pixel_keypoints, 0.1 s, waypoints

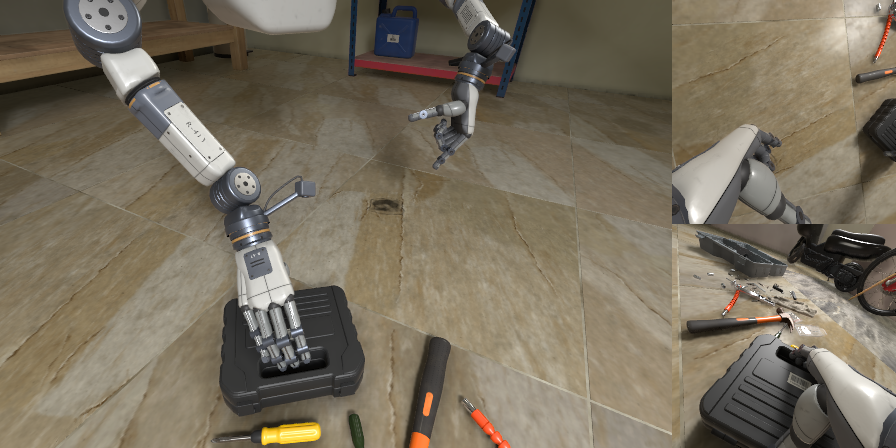R -64 153 551, 25 79 56, 23 51 -83, 96, tips 15 -29 113, 22 122 114, 4 122 115, -12 123 112, -28 117 92. L 190 -171 736, -85 51 14, -53 -78 -33, 71, tips 15 13 123, 15 -103 125, 6 -44 74, -10 -40 66, -21 -39 60. Camera 490, 2 -82 -57

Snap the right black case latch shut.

R427553488t501502501i500500500m500499500r500500499l500501498 L639330500578347498598406501t500500500i500498499m500500500r500500500l500500500
